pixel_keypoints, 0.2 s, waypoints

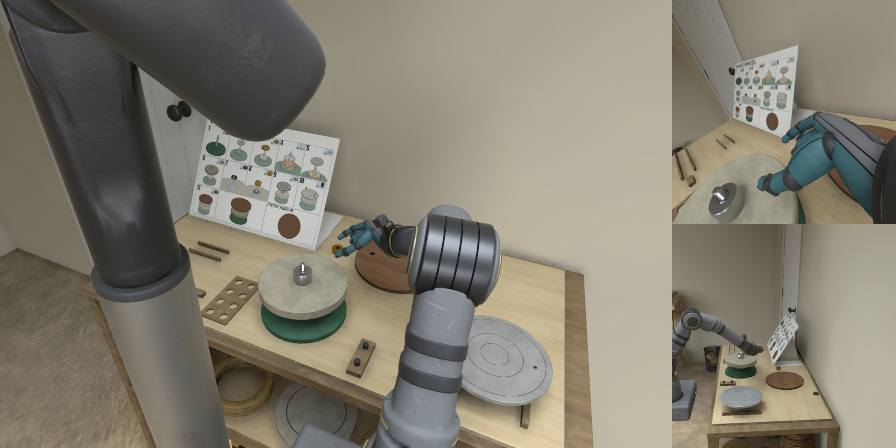R 12 44 911, -86 40 31, 8 -50 86, 36, tips 13 6 105, 13 73 105, 5 36 63. Base. Camera 701, 2 -84 -55

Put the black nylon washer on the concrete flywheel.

R572489512525539531528515533t500500500i500500500m500500500 B500500500
